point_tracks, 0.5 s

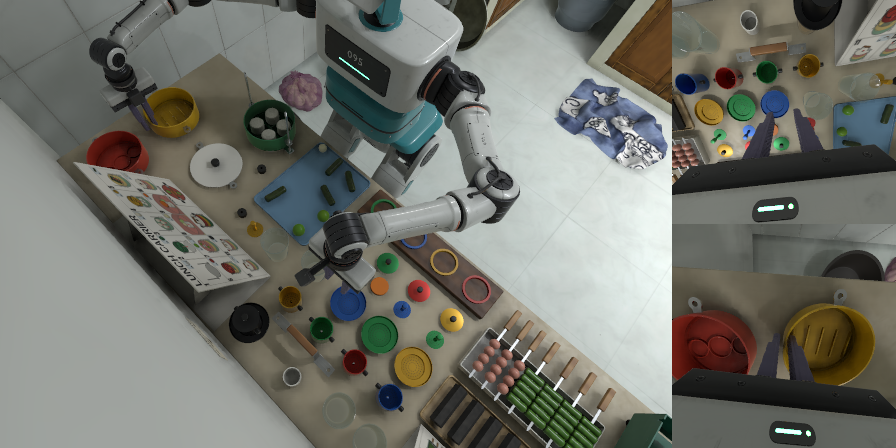R -553 -298 1213, -4 41 91, 75 -59 30, 16. L 4 124 895, -4 41 91, -73 -64 25, 36. Base. Camera 1045, 4 -41 -91
0: (131.3, 94.0, 1.103)
1: (142.7, 125.4, 1.207)
2: (153.5, 119.1, 1.218)
10: (339.8, 262.0, 0.786)
11: (327.5, 271.1, 0.902)
12: (346.4, 288.5, 0.888)
base: (0.000, 0.000, 0.000)

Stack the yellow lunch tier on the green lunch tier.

0: (131.3, 94.0, 1.103)
1: (145.1, 123.9, 1.210)
2: (151.1, 120.5, 1.216)
10: (339.7, 262.1, 0.786)
11: (327.5, 271.1, 0.902)
12: (346.3, 288.5, 0.888)
